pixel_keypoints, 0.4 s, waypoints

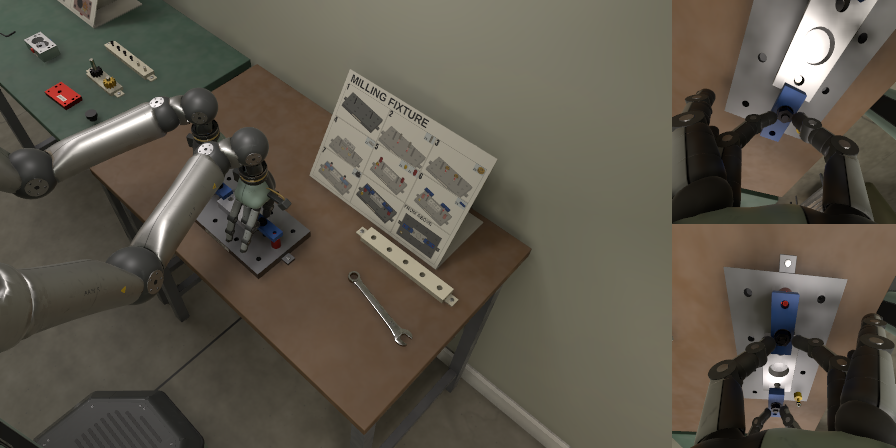R -172 -15 1331, -1 59 81, -57 66 -49, 18, tips 0 -19 145, 23 89 140, 0 17 146, -23 84 141. L -286 -106 1398, 0 60 80, -38 74 -56, 16, tips 0 18 145, 23 -82 143, 0 -16 146, -23 -86 141. Base. Camera 1158, 0 -59 -81

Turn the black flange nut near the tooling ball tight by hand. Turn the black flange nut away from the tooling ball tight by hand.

R420439500424478502427500497t500498500i500507495m500502500r500513492 L372382499385442499378424501t500503500i500487493m500496500r500490493 B500500500
